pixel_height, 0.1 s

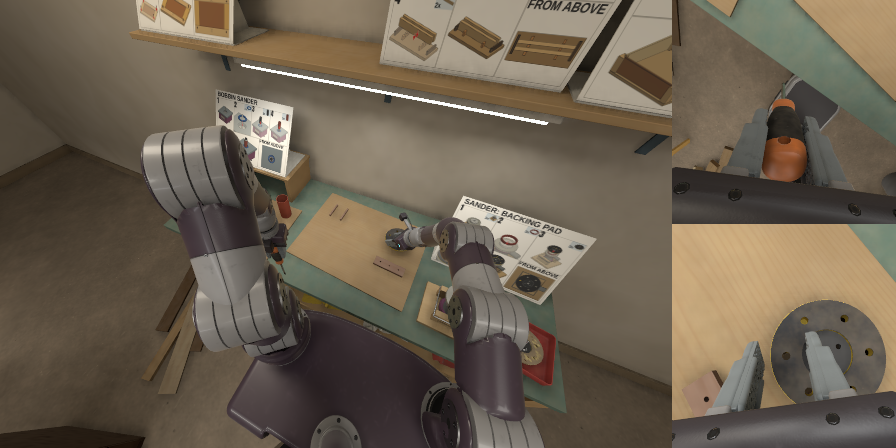R 247 815 535, -30 82 48, 80 -6 60, 42. L -184 605 349, 0 100 1, 100 0 -1, 33. Base. Camera 880, 0 80 61, 100 0 0

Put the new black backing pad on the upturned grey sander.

R392240057500500500497 L275252275500500500468 B500500500
